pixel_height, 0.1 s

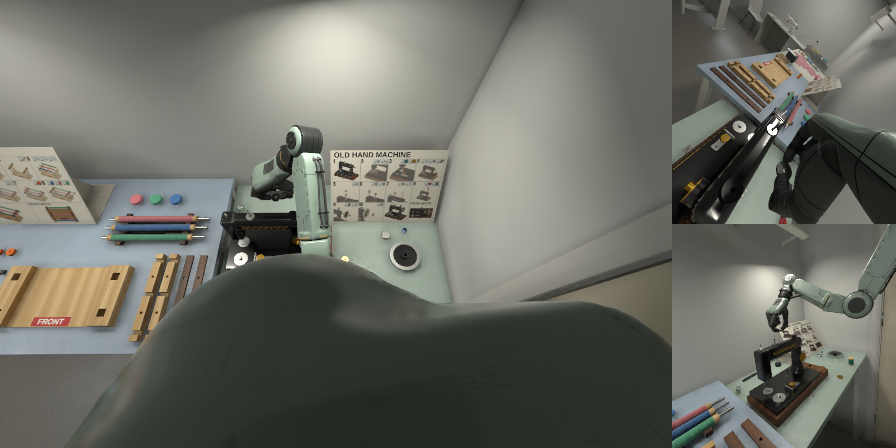R -189 706 465, 3 100 9, -100 4 -4, 11, tips 22 35 129, 23 76 131, 8 54 76, -14 52 68. Base. Camera 982, 0 89 47, 100 0 0

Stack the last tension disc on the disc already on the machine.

R257199298495505501489t500507497i501492497m500499501r500500500 B500500500
